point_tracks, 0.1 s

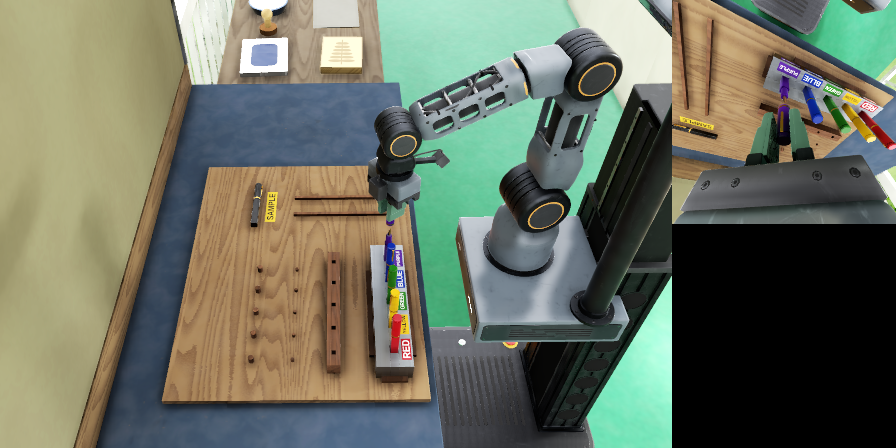R 109 -30 1239, 1 68 73, 57 60 -57, 16. Base. Camera 1088, -1 -68 -73
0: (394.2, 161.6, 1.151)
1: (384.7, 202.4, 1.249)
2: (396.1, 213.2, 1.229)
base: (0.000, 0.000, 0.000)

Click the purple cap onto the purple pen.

0: (394.7, 162.3, 1.153)
1: (387.4, 205.5, 1.246)
2: (393.8, 211.6, 1.235)
